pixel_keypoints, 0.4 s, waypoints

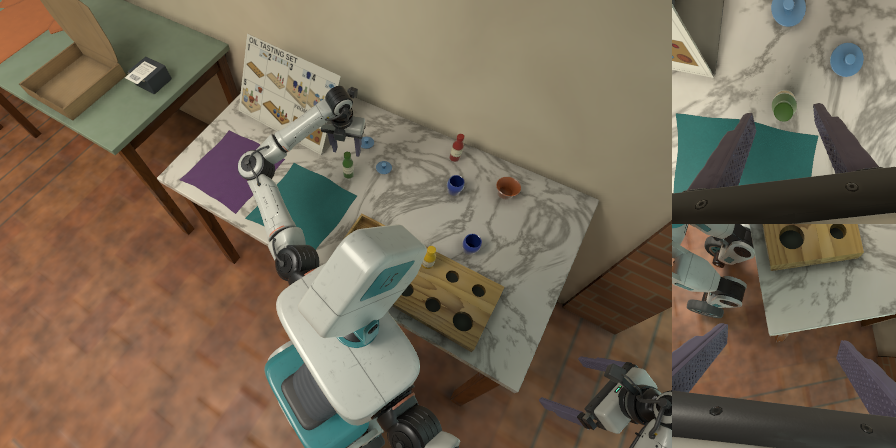R 518 357 940, -21 16 97, 78 -57 26, 128. L 35 -247 1391, 10 36 93, 96 21 -19, 68. Base. Camera 1246, -6 -48 -87

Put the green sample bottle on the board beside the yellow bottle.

R773754500 L507375538520406536501400534 B500500500
